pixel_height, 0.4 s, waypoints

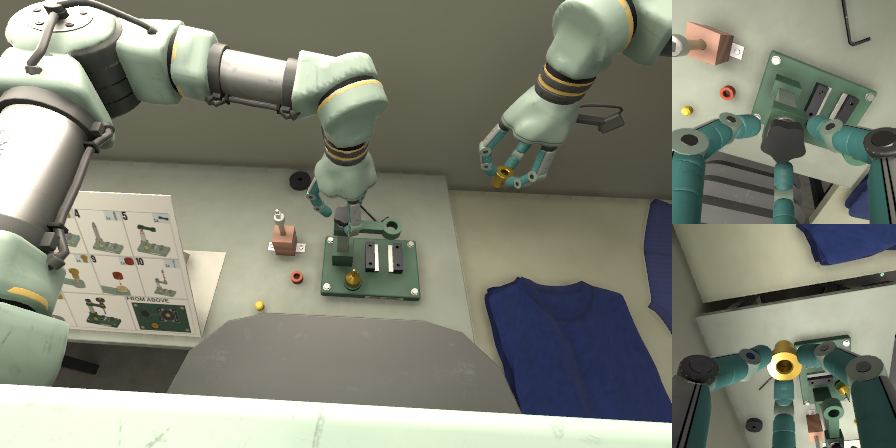R 289 396 374, 0 100 0, -68 0 -73, 24, tips 0 -20 146, 18 10 146, -17 10 147. L 14 459 328, 0 100 0, 68 0 73, 45, tips 0 31 146, 27 -15 146, -27 -16 147. Base. Head 3 56. Camera 650, 0 83 55, 100 0 0

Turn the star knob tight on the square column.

R505169254500500500485t500512495i487492493m516491492 L343213191500380500501t500500500i500499499m499499499 B500500500
